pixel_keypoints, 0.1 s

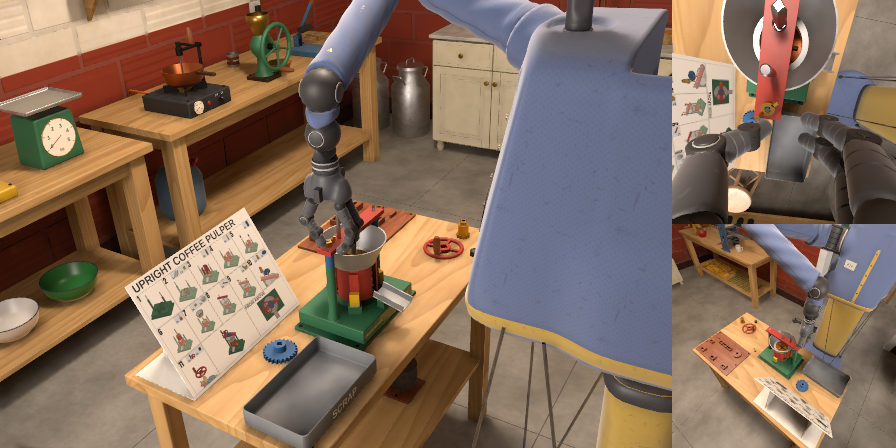R -10 40 1590, 7 88 47, 89 16 -43, 36, tips 0 -28 176, 15 31 178, -15 31 178. Base. Camera 1057, -6 -88 -47

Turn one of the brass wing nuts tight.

R490447514481513514506520513t500496502i500500500m500500500 B500500500
